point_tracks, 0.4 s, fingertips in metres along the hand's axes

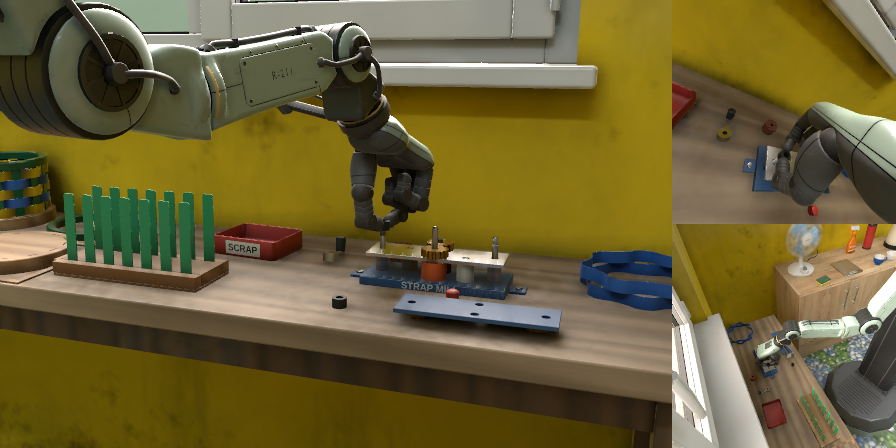R 67 9 995, 0 97 23, 67 -17 72, 4, tips 22 39 129, 24 70 131, 8 54 76, -13 52 67. Camera 304, 0 -97 -23
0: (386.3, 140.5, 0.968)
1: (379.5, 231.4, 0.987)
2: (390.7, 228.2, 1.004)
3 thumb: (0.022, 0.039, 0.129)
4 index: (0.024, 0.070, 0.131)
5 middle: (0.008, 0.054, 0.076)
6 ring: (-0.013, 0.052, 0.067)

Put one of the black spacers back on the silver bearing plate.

0: (386.4, 143.7, 0.969)
1: (380.6, 234.2, 0.989)
2: (389.9, 231.5, 1.004)
3 thumb: (0.023, 0.043, 0.127)
4 index: (0.025, 0.066, 0.129)
5 middle: (0.008, 0.053, 0.076)
